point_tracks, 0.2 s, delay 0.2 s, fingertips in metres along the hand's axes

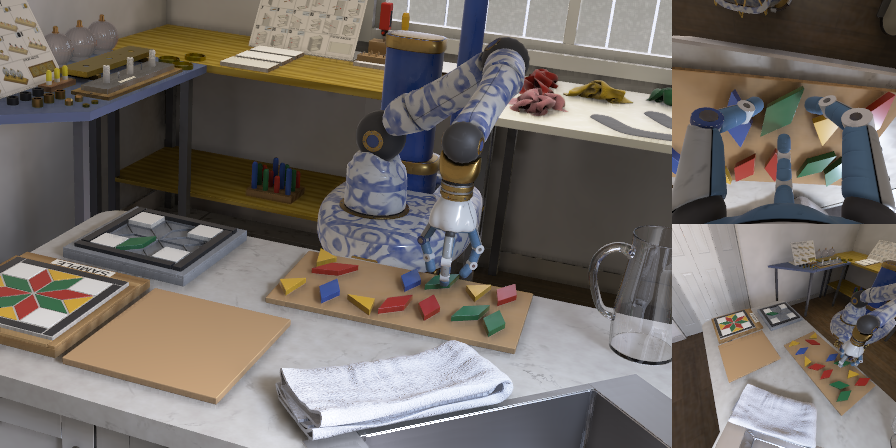R 207 88 1889, -7 93 36, 75 29 -60, 55, tips 0 -35 147, 31 18 147, -31 18 147. Base. Camera 789, 7 -93 -36
0: (453.2, 210.1, 1.845)
1: (429.8, 263.8, 1.911)
2: (462.2, 276.6, 1.866)
3 thumb: (0.000, -0.035, 0.147)
4 index: (0.031, 0.018, 0.147)
5 middle: (-0.031, 0.018, 0.147)
base: (0.000, 0.000, 0.000)

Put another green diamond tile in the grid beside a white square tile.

0: (452.7, 215.2, 1.849)
1: (429.3, 268.6, 1.915)
2: (461.4, 281.6, 1.870)
